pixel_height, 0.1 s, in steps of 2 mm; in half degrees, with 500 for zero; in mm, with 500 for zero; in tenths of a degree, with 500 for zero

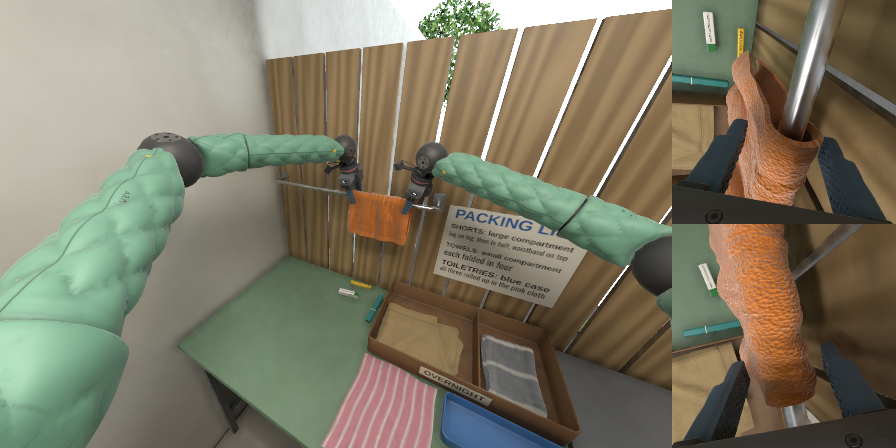R 264 321 767, -8 90 42, 46 -34 82, 59. L 81 320 867, 26 93 25, 45 -34 82, 59. Base. Camera 819, 0 46 89, 100 0 0

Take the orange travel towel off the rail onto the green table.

R406205247 L355196247500500500500 B500500500
